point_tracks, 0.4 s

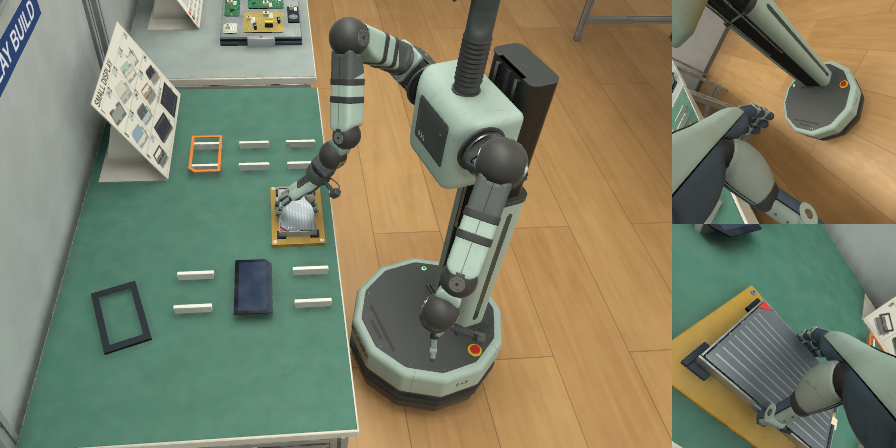R -85 -31 1658, 10 69 71, -99 9 5, 81, tips 4 9 106, 19 108 92, 3 107 94, -11 108 90. L 211 245 1345, -7 78 62, -16 60 -78, 81, tips 12 27 93, 18 -106 93, 3 -107 95, -10 -107 91. Base. Camera 2004, 4 -69 -72
0: (296.4, 177.9, 1.572)
1: (321.7, 209.7, 1.655)
2: (284.3, 213.2, 1.661)
3: (0.004, 0.009, 0.106)
4: (0.019, 0.108, 0.092)
5: (0.003, 0.107, 0.094)
6: (-0.011, 0.108, 0.090)
10: (442.6, 296.9, 1.271)
11: (431.8, 354.2, 1.305)
12: (433.7, 319.6, 1.384)
13: (0.012, 0.027, 0.093)
14: (0.018, -0.106, 0.093)
15: (0.003, -0.107, 0.095)
16: (-0.010, -0.107, 0.091)
base: (0.000, 0.000, 0.000)

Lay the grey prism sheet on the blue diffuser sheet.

0: (295.9, 179.6, 1.577)
1: (319.6, 211.4, 1.660)
2: (285.9, 214.7, 1.665)
3: (0.005, 0.014, 0.106)
4: (0.018, 0.105, 0.093)
6: (-0.011, 0.107, 0.091)
10: (442.6, 297.1, 1.271)
11: (431.9, 354.4, 1.305)
12: (433.7, 319.8, 1.384)
14: (0.017, -0.106, 0.093)
15: (0.003, -0.107, 0.094)
16: (-0.011, -0.106, 0.091)
